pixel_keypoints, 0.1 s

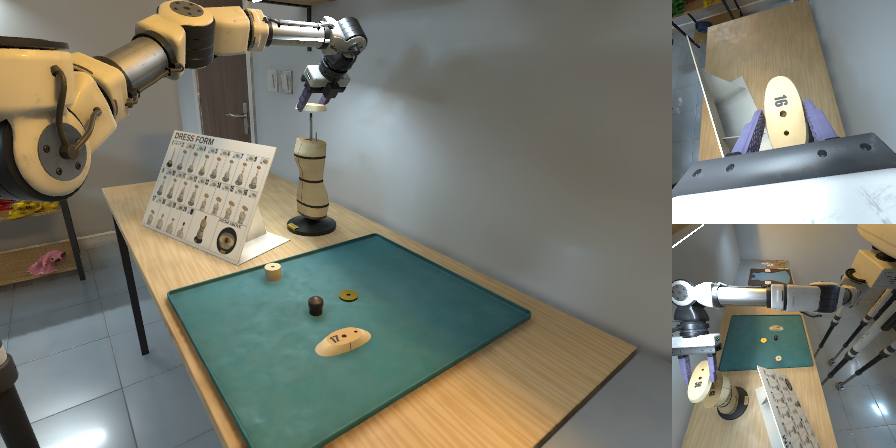R -67 -319 1039, -44 44 78, 80 -21 56, 55. Base. Camera 447, 2 -93 -37

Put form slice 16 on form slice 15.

R493276502464326504485325500 B500500500
